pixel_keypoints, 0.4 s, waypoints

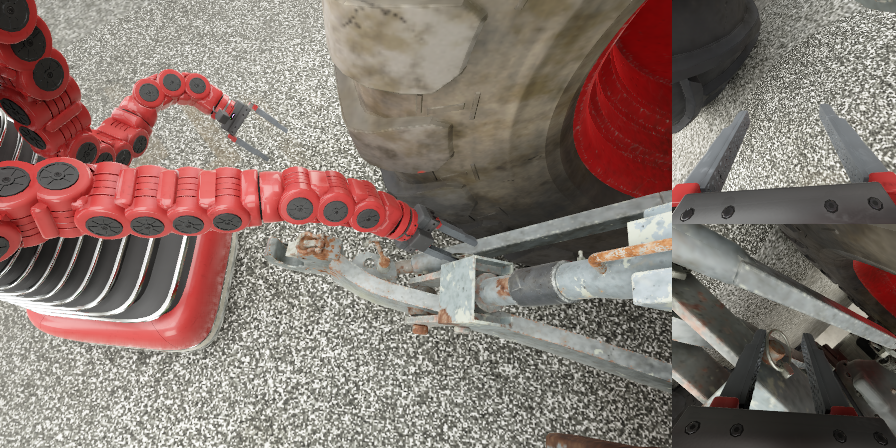R 243 49 816, 84 35 41, 52 -70 -48, 40. L -167 -218 1134, 78 49 39, -58 79 18, 80. Camera 1324, -5 -37 -93

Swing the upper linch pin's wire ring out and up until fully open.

R574494493614535494631505499 L399339500
